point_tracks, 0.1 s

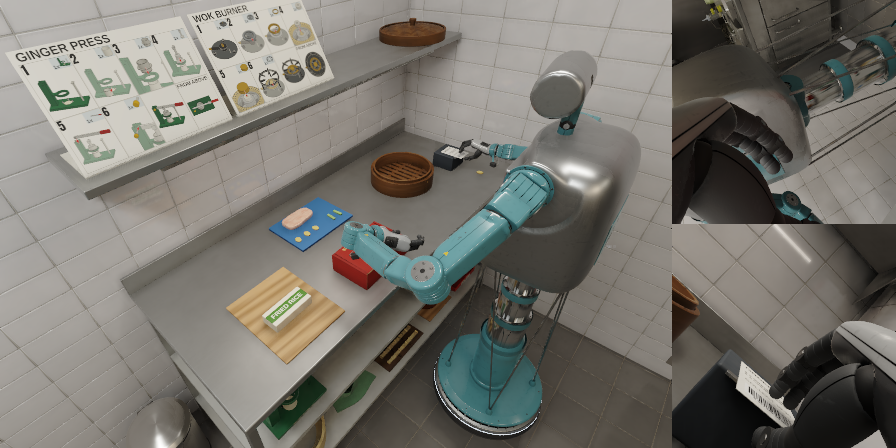R 635 -344 1889, -45 31 84, -57 -82 -1, 28, tips 15 26 124, 21 68 125, 4 69 125. L 233 41 1242, 49 -22 84, -85 -34 41, 56, tips 15 -12 125, 21 -82 125, 4 -82 125. Base. Camera 1027, -6 -78 -62
0: (481.9, 141.7, 1.788)
1: (465.9, 157.5, 1.889)
2: (460.4, 149.6, 1.888)
3: (0.015, 0.026, 0.124)
4: (0.021, 0.068, 0.125)
5: (0.004, 0.069, 0.125)
10: (393.2, 245.4, 1.141)
11: (395.9, 231.5, 1.257)
12: (417.4, 239.6, 1.227)
13: (0.015, -0.012, 0.125)
14: (0.021, -0.082, 0.125)
15: (0.004, -0.082, 0.125)
base: (0.000, 0.000, 0.000)

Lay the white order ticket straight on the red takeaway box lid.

0: (482.0, 141.7, 1.788)
1: (465.6, 156.9, 1.888)
2: (460.9, 150.2, 1.888)
3: (0.015, 0.030, 0.124)
4: (0.021, 0.063, 0.125)
5: (0.004, 0.065, 0.125)
10: (393.2, 245.4, 1.141)
11: (395.8, 231.5, 1.258)
12: (417.4, 239.6, 1.227)
